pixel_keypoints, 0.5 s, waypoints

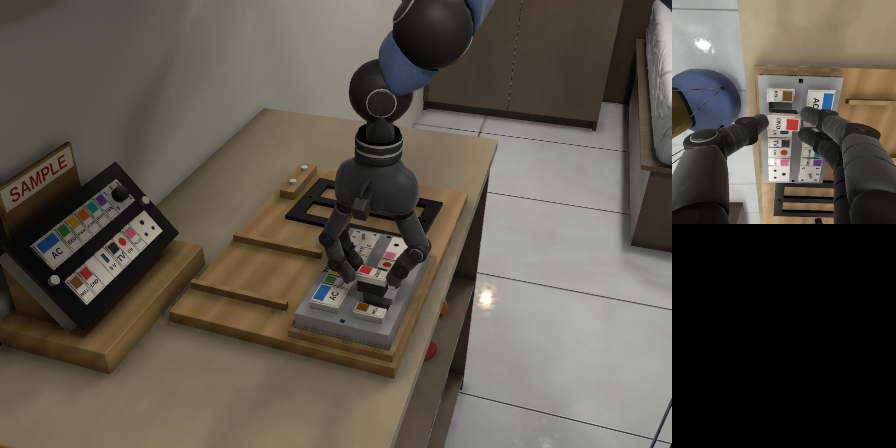R 52 62 967, -1 84 55, -92 -21 32, 40, tips 0 -32 176, 15 30 178, -15 30 178. Base. Camera 697, -1 -84 -54

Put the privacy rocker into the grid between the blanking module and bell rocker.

R542464500554579503524568497t500507498i500494499m500495499 B500500500
